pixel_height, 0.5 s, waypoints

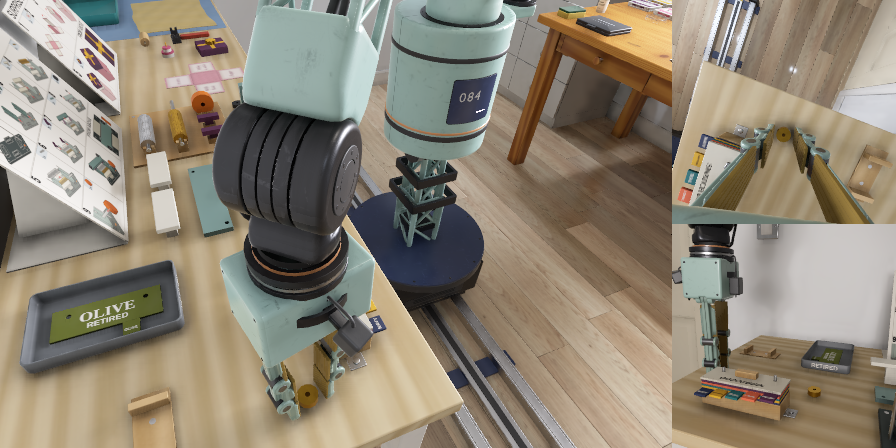R -33 522 261, 0 100 0, -82 0 -57, 38. Camera 552, 1 68 74, 100 -1 0

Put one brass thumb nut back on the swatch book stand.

R306388030500499500479
